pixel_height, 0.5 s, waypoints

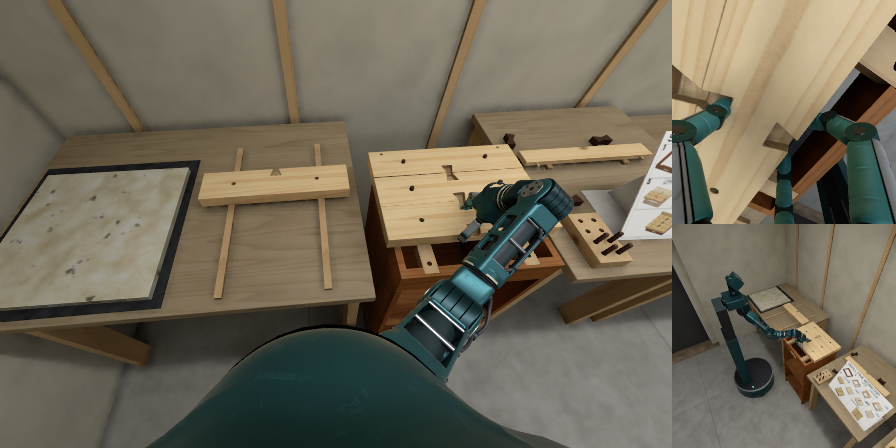R 360 612 410, -1 100 8, 9 8 -99, 80, tips 0 -72 151, 32 18 151, -32 18 151. Base. Camera 698, 0 82 58, 100 0 0

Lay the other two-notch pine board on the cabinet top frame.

R473230086500500500523t500502503i526515503m474515503 B500500500
